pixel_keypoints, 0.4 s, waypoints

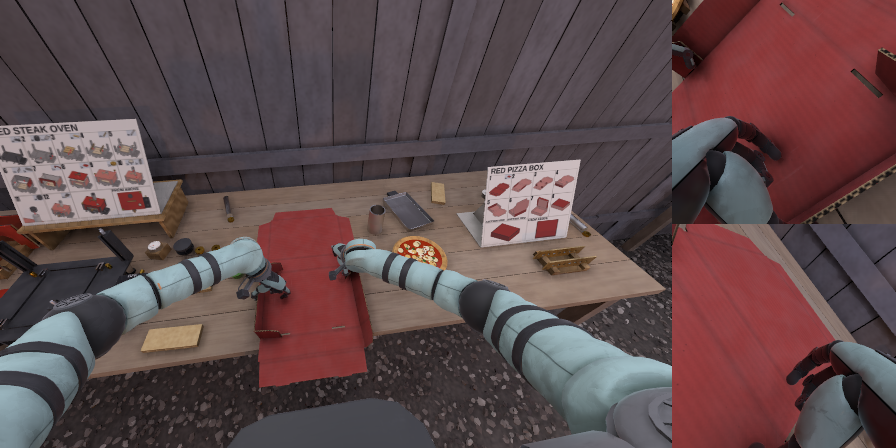R 11 131 817, -2 66 75, -37 -71 60, 40, tips 13 3 98, 13 75 98, 5 37 62. L -195 218 733, -38 73 57, -88 -9 -47, 41, tips 12 -3 98, 13 -76 98, 5 -37 63. Base. Head -8 44. Camera 696, 0 -71 -71

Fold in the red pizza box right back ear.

R506526500508572496500547504t500499500i500501500m500500500 L444573504422611499445609506t501499499i500495500m500500500 B500500500
